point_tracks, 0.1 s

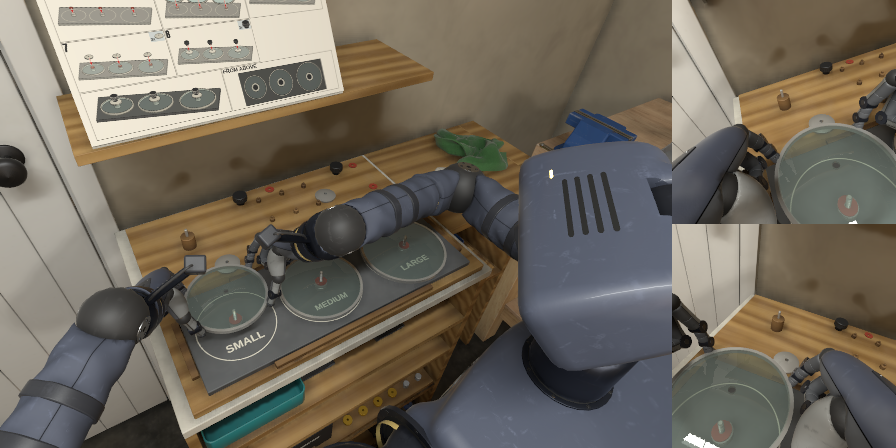R -138 101 744, -40 80 45, -52 -61 61, 51, tips 9 2 124, 12 91 125, 6 45 64, -10 43 57, -22 41 52. L -235 138 695, 30 52 80, 53 60 -59, 50, tips 9 -3 124, 12 -91 125, 7 -45 64, -10 -41 57, -22 -41 52. Base. Camera 671, 5 -73 -68
0: (280.1, 226.1, 0.690)
1: (265.0, 294.5, 0.723)
2: (248.6, 266.8, 0.766)
3: (0.009, 0.002, 0.124)
4: (0.012, 0.091, 0.125)
5: (0.006, 0.045, 0.064)
6: (-0.010, 0.043, 0.057)
7: (-0.022, 0.041, 0.052)
10: (143.6, 276.2, 0.599)
11: (199.0, 323.1, 0.674)
12: (184.7, 292.2, 0.716)
13: (0.009, -0.003, 0.124)
14: (0.012, -0.091, 0.125)
15: (0.007, -0.045, 0.064)
16: (-0.010, -0.041, 0.057)
17: (-0.022, -0.041, 0.052)
base: (0.000, 0.000, 0.000)

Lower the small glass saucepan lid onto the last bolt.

0: (284.4, 239.7, 0.684)
1: (267.1, 305.2, 0.720)
2: (253.6, 282.7, 0.754)
3: (0.017, 0.009, 0.125)
4: (0.015, 0.084, 0.126)
5: (0.006, 0.044, 0.063)
7: (-0.021, 0.041, 0.052)
10: (153.5, 289.8, 0.598)
11: (206.8, 332.0, 0.677)
12: (195.5, 307.0, 0.710)
13: (0.016, -0.012, 0.125)
14: (0.015, -0.080, 0.126)
15: (0.007, -0.045, 0.063)
16: (-0.011, -0.042, 0.056)
17: (-0.021, -0.042, 0.051)
